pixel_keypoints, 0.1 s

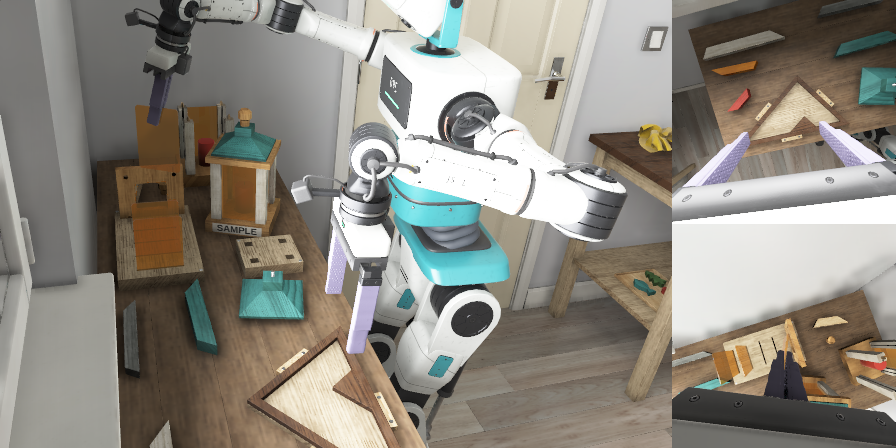R -393 -230 1398, -34 80 50, 15 -48 87, 2. L 13 131 947, -13 87 48, -22 -50 84, 128. Base. Camera 816, 8 -87 -49

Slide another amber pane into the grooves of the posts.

R332246521321322525325318521 L520528500 B500500500
